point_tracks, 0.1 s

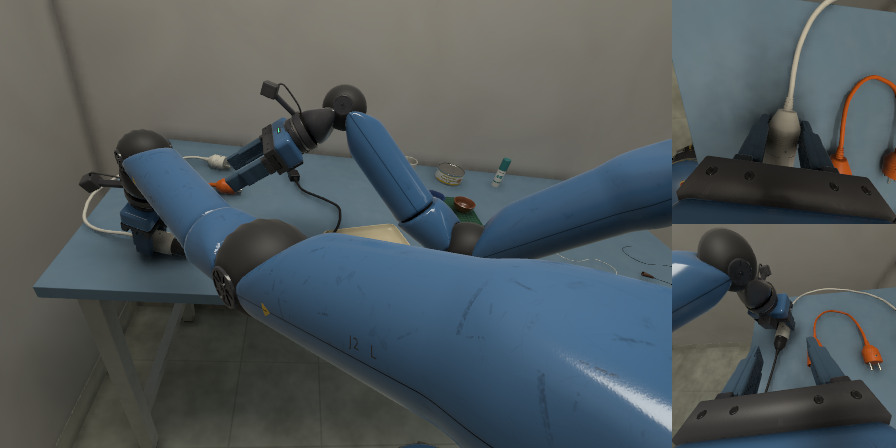R -180 -95 645, -87 46 17, -18 -64 75, 62. L -360 28 700, -33 59 73, 19 -72 67, 41. Camera 520, 15 -79 -60
0: (291.9, 137.3, 0.624)
1: (234.6, 183.0, 0.614)
2: (235.7, 159.1, 0.676)
10: (147.8, 198.1, 0.612)
11: (158.9, 226.0, 0.721)
12: (142.3, 249.6, 0.680)

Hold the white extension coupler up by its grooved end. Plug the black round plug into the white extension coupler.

0: (291.8, 137.3, 0.624)
1: (234.4, 183.0, 0.614)
2: (235.5, 159.0, 0.676)
10: (148.3, 198.4, 0.612)
11: (162.0, 222.7, 0.728)
12: (139.8, 254.3, 0.673)
